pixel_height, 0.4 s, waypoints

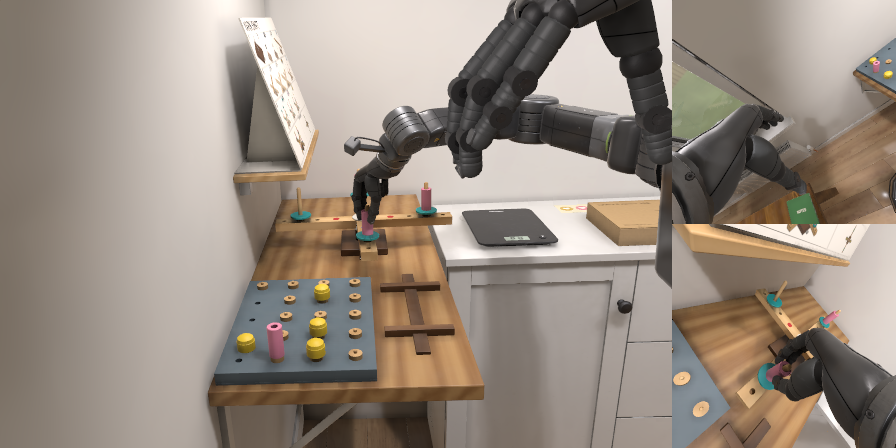R 46 395 1130, -8 100 -2, -42 -1 91, 16, tips 16 30 124, 24 61 126, 6 61 125, -10 43 56, -22 42 51. L 137 83 346, 0 100 0, 100 0 -8, 96, tips 15 12 123, 21 -106 124, 4 -106 125, -13 -107 122, -28 -104 102. Base. Camera 526, -2 34 94, 100 5 0

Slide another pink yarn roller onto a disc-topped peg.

R409206131499487499485t502514496i498492498m500493497r500499499l500500500 L562147443 B500500500
